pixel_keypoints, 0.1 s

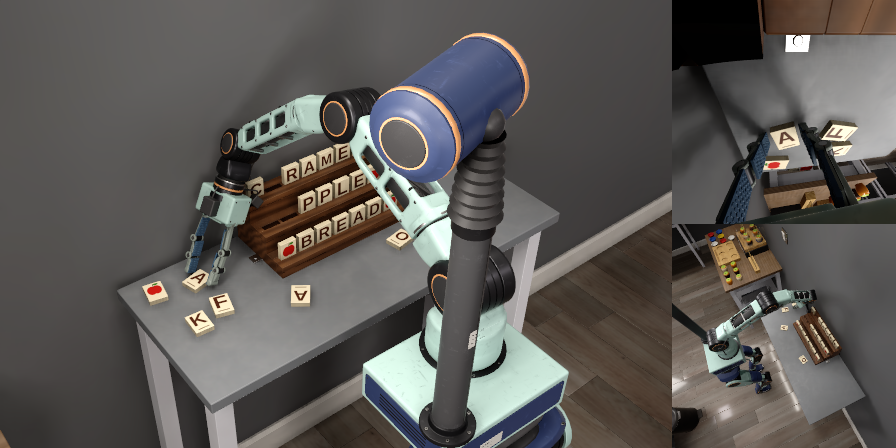R -284 97 1838, -31 92 23, 78 39 -49, 53. Base. Camera 1245, 0 -78 -62

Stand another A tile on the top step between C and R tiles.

R383489500359559497375574503 B500500500
